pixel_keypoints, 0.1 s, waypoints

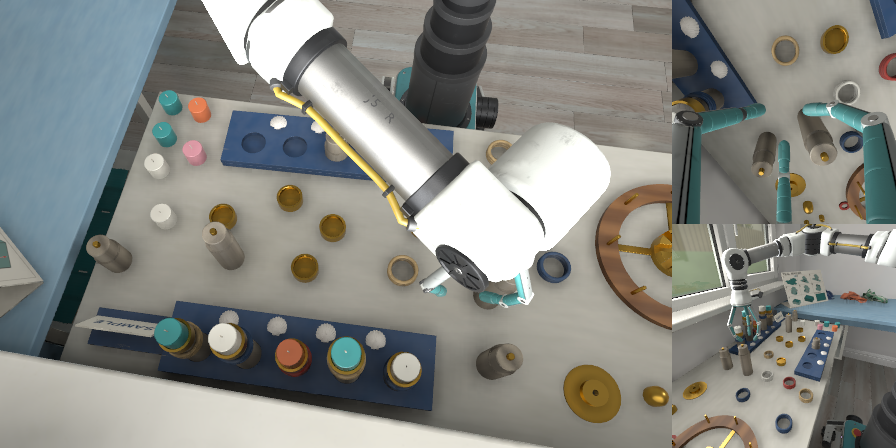R 175 78 653, 3 38 93, 92 -36 12, 52, tips 0 -32 200, 28 17 199, -28 16 200. Base. Camera 779, -3 -38 -92

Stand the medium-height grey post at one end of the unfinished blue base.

R677593467626643472671614472t500500500i500500500m499501500 B500500500
